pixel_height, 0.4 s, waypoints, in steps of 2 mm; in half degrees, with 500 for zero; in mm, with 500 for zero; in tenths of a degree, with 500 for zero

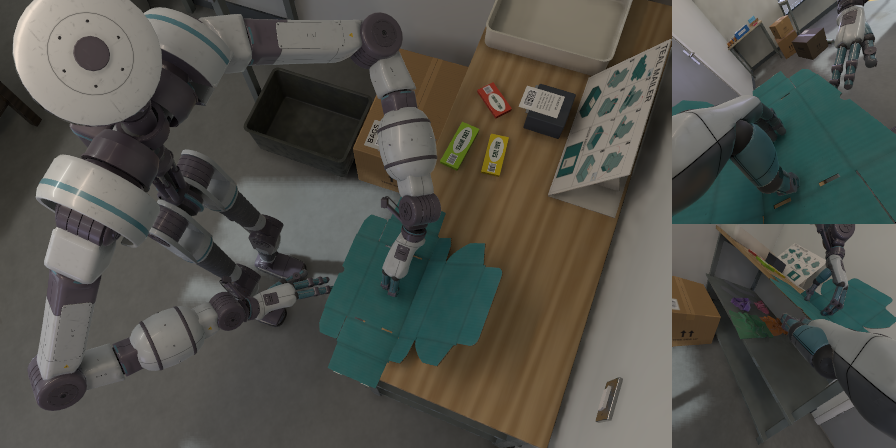R -330 1835 445, 25 97 8, 93 -26 27, 35, tips 72 128 91, 38 177 120, 6 190 126. L -21 1733 497, 1 100 -1, 40 0 92, 75, tips 21 -11 153, 29 -106 154, 6 -106 154. Base. Camera 2535, -11 93 35, 99 11 0

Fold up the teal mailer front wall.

R298302350500500500501i501500500m500499501 L396271394502500500499t501500500i501501500m500500500 B500499500
